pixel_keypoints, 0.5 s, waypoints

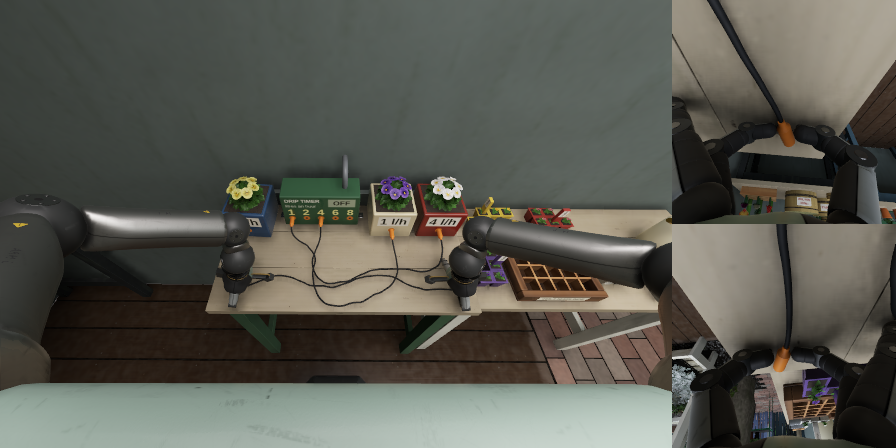R 376 208 796, 30 52 80, 0 -84 55, 17, tips 0 -20 128, 23 103 129, 0 15 130, -23 103 129. L -303 200 801, -31 52 80, -2 83 -55, 18, tips 0 20 128, 23 -103 129, 0 -16 131, -23 -102 129. Base. Head 0 54. Camera 1608, 0 -59 -81

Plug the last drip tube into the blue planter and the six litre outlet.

R625579502622604508621595496t500509496i500497503m500484492r500499501 L401574501401599508403591495t500491495i500503503m500517491r500503502 B500500500 E499500
